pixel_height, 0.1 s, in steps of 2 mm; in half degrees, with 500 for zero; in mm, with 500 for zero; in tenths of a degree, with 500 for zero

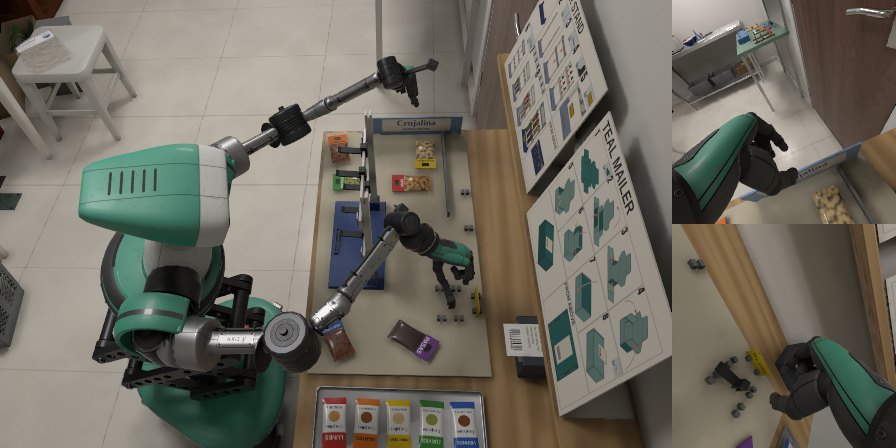R 187 1158 638, 12 91 -41, 98 -4 20, 17, tips 15 24 125, 15 69 125, 6 44 75, -10 40 66, -22 39 59. L 139 1121 1208, 30 95 0, -5 1 -100, 15, tips 15 -25 124, 15 -68 125, 6 -43 75, -10 -41 66, -21 -39 60. Base. Camera 2079, -6 82 57, 100 7 0

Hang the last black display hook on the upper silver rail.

R451285446504504506499t500500500i500500500m500500499r500500500l500500500 L415097479500500500501t500501500i500500500m500500500l499500500 B500500500
